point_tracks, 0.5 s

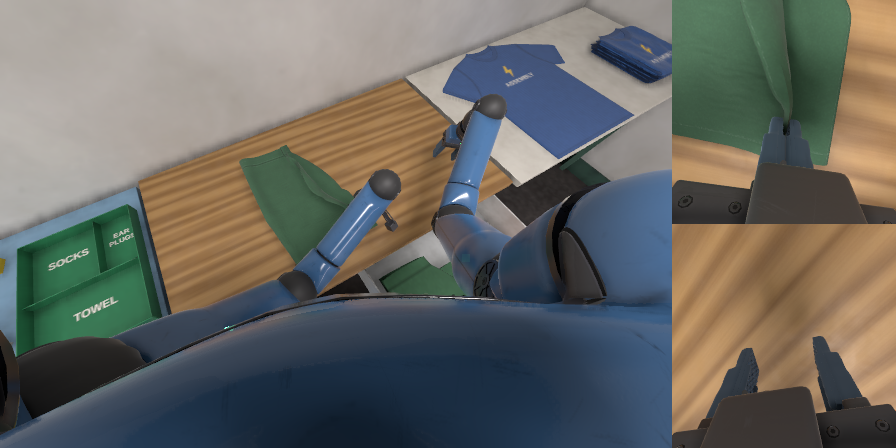R 382 -246 834, -7 22 97, 99 17 3, 55. L 68 -27 765, -20 28 94, 86 -40 31, 4. Base. Camera 894, 0 -43 -90
0: (464.3, 132.7, 0.718)
1: (433.5, 151.0, 0.833)
2: (454.3, 154.8, 0.835)
10: (368.7, 200.9, 0.653)
11: (359.3, 213.3, 0.769)
12: (353.0, 216.2, 0.761)
base: (0.000, 0.000, 0.000)

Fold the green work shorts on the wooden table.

0: (464.4, 132.7, 0.718)
1: (433.5, 151.0, 0.833)
2: (454.3, 154.8, 0.835)
10: (373.5, 200.6, 0.667)
11: (361.0, 214.0, 0.780)
12: (356.0, 216.2, 0.773)
base: (0.000, 0.000, -0.001)
